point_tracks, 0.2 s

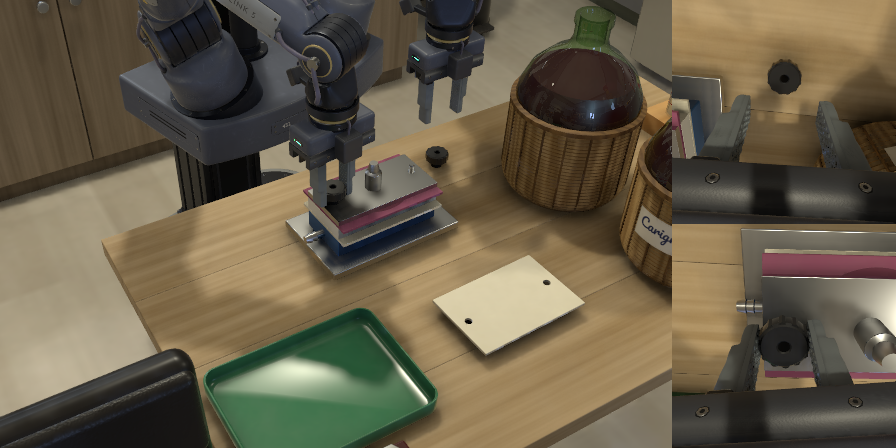R -5 -47 1188, 0 76 65, 79 -40 47, 35. L 165 -181 1334, 0 76 65, 85 -34 40, 50. Camera 835, 0 -76 -65
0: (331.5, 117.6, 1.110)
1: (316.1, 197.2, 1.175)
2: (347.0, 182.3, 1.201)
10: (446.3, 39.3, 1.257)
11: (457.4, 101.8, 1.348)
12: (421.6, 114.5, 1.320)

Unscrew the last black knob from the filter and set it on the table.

0: (331.9, 117.5, 1.110)
1: (325.8, 198.2, 1.174)
2: (338.0, 181.3, 1.203)
10: (446.5, 39.2, 1.257)
11: (457.5, 101.8, 1.348)
12: (421.8, 114.4, 1.320)
